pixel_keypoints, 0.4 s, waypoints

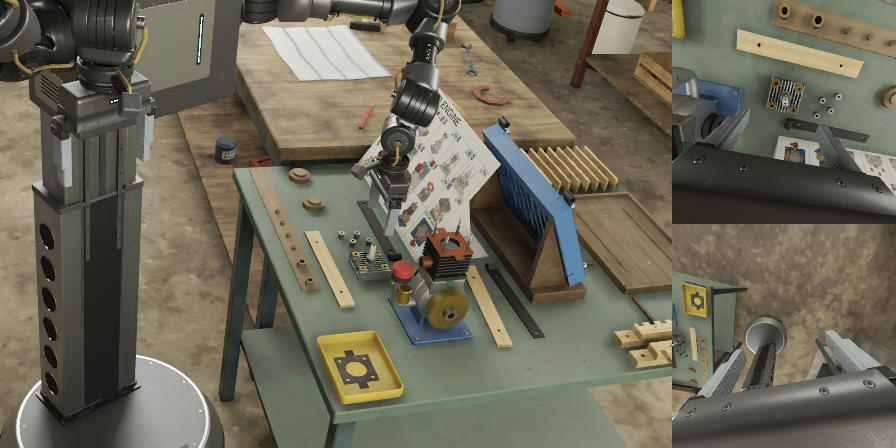R -310 -82 1259, -15 81 57, -71 32 -63, 110. L 98 -17 2048, -15 81 57, -30 -59 75, 92. Base. Camera 2086, 15 -81 -57

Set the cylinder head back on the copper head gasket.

R270290500310390500227429500 L542495539524537537540583538 B500500500
